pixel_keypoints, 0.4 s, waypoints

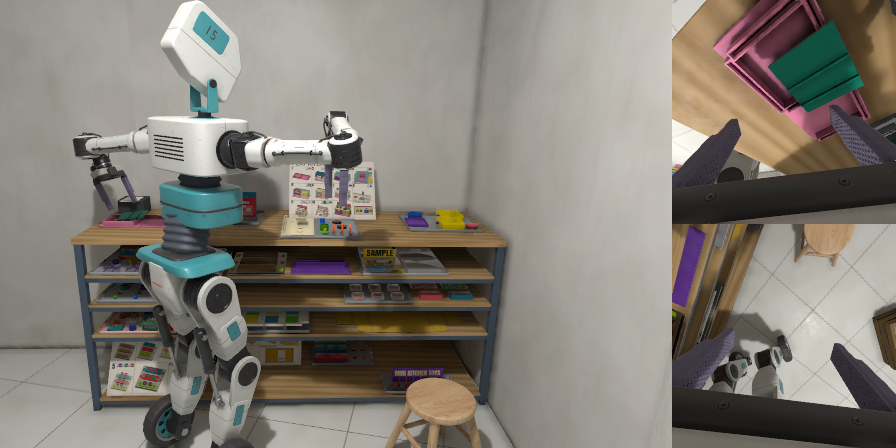R -2 -86 1598, -2 97 26, 35 25 -90, 128. L -935 -89 2060, 41 91 10, 42 -29 86, 118. Base. Camera 565, 2 -97 -26

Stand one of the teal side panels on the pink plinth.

R499408500 L278438516303462529291476525 B500500500
